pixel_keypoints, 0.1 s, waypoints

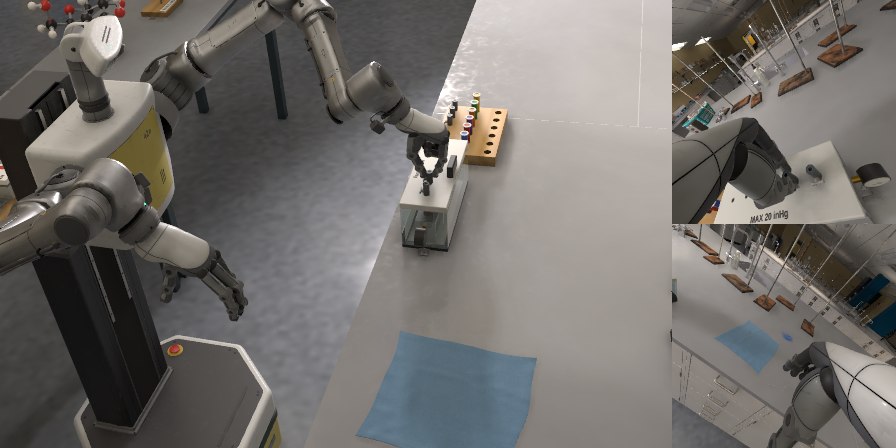R -206 114 1323, 9 78 61, 95 11 -28, 104, tips 9 -10 133, 25 112 135, 7 113 135, -11 113 131. L 199 -111 1797, 10 79 61, -100 7 7, 1, tips 16 -38 134, 18 -60 135, 7 -49 68, -11 -47 60. Base. Camera 1184, -9 -78 -61

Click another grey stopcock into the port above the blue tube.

R353519500333600500405616500 L591349501590423501596422501t504464482i507535480m500501501r500501500 B500500500
